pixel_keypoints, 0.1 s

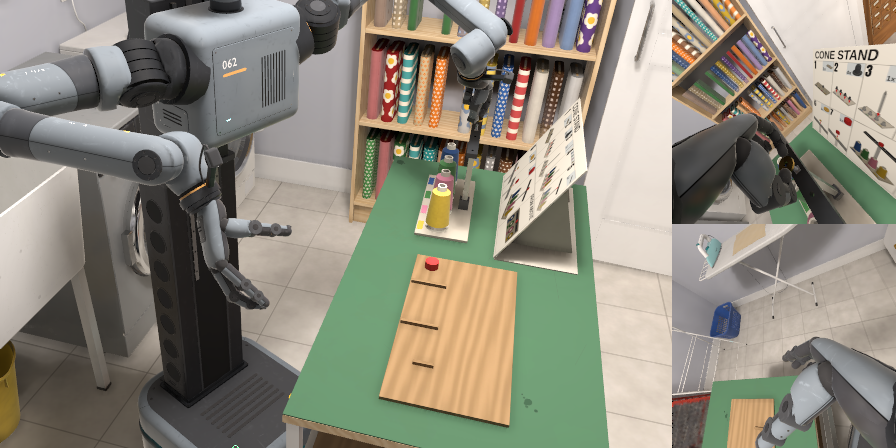R -100 64 1042, 87 38 32, -30 92 -26, 96, tips 17 -13 122, 29 106 123, 6 107 125, -18 107 121. L 339 -254 1632, -4 83 55, -40 49 -77, 8, tips 17 -28 107, 25 -60 109, 6 -44 65, -13 -42 58. Base. Camera 916, 4 -84 -54

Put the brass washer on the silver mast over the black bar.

R363519500i500500500m500500500r500500500 L646273502638346503640341500t500499499i500503498m500500500r500501501 B500500500
